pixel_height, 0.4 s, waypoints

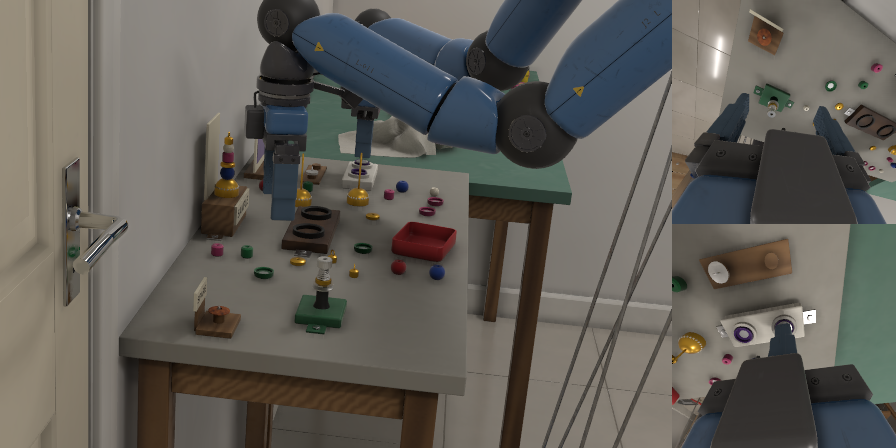R 88 533 2002, -1 100 0, 11 0 99, 0. L -42 426 1344, 0 100 0, -15 0 99, 94. Base. Camera 581, 2 32 95, 100 -7 0

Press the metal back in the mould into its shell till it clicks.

R361162025499500500501 L276196155500500500500 B500500500
